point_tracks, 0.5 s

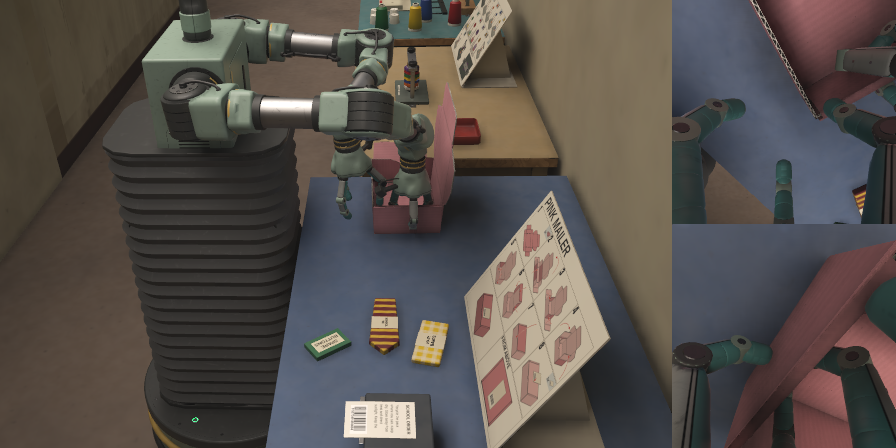R 183 -5 1758, 4 84 54, 0 -54 84, 7, tips 0 -20 133, 7 3 133, -6 3 134. L 53 -50 1729, 17 83 53, 98 -13 -11, 82, tips 0 50 147, 42 -25 147, -42 -24 146. Base. Camera 980, -4 -84 -54
0: (411.3, 177.8, 1.693)
1: (410.8, 224.1, 1.747)
2: (409.8, 218.0, 1.769)
3: (0.000, -0.020, 0.133)
4: (0.007, 0.003, 0.133)
5: (-0.006, 0.003, 0.134)
10: (349.1, 157.8, 1.666)
11: (378.4, 199.2, 1.723)
12: (336.2, 205.0, 1.735)
13: (0.000, 0.050, 0.147)
14: (0.042, -0.025, 0.147)
15: (-0.042, -0.024, 0.146)
base: (0.000, 0.000, 0.000)

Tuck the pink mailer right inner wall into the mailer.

0: (412.3, 178.1, 1.692)
1: (412.6, 230.2, 1.724)
2: (409.8, 212.6, 1.790)
3: (0.000, -0.041, 0.144)
4: (0.036, 0.020, 0.144)
5: (-0.035, 0.020, 0.144)
10: (352.2, 138.8, 1.675)
11: (374.8, 182.2, 1.737)
12: (339.1, 185.0, 1.744)
13: (0.000, 0.042, 0.144)
14: (0.036, -0.020, 0.143)
15: (-0.034, -0.020, 0.141)
